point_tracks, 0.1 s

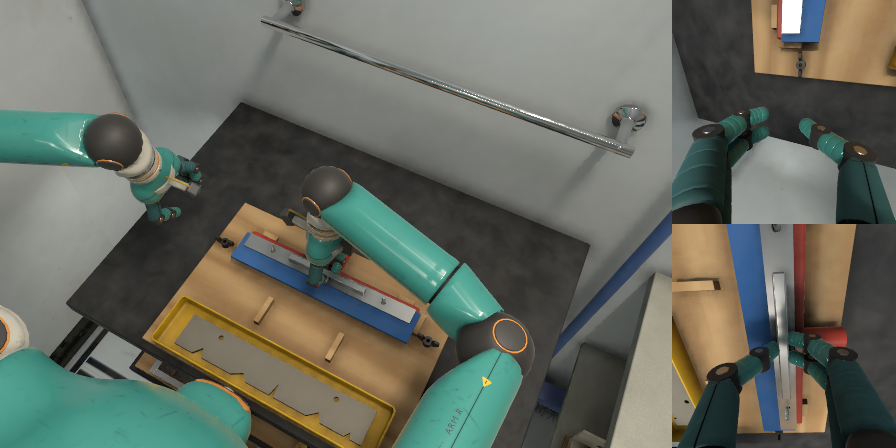R -16 82 968, -2 54 84, 47 -74 48, 6, tips 0 -13 146, 12 11 147, -12 11 146. L -264 -44 956, 12 27 96, -45 87 -20, 33, tips 0 26 145, 12 -25 147, -12 -24 146. Base. Camera 916, 0 -54 -84
0: (325.9, 234.2, 0.867)
1: (322.1, 276.2, 0.961)
2: (329.2, 264.5, 0.974)
3: (0.000, -0.013, 0.146)
4: (0.012, 0.011, 0.147)
5: (-0.012, 0.011, 0.146)
10: (150.7, 171.9, 0.841)
11: (173.1, 210.6, 0.950)
12: (188.6, 183.8, 0.961)
13: (0.000, 0.026, 0.145)
14: (0.012, -0.025, 0.147)
15: (-0.012, -0.024, 0.146)
base: (0.000, 0.000, 0.000)

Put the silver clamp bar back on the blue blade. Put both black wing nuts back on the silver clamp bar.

0: (325.9, 233.9, 0.866)
1: (322.0, 276.1, 0.960)
2: (329.3, 264.1, 0.973)
3: (0.000, -0.014, 0.146)
4: (0.012, 0.012, 0.147)
5: (-0.012, 0.012, 0.146)
13: (0.000, 0.025, 0.145)
14: (0.012, -0.024, 0.146)
15: (-0.012, -0.025, 0.146)
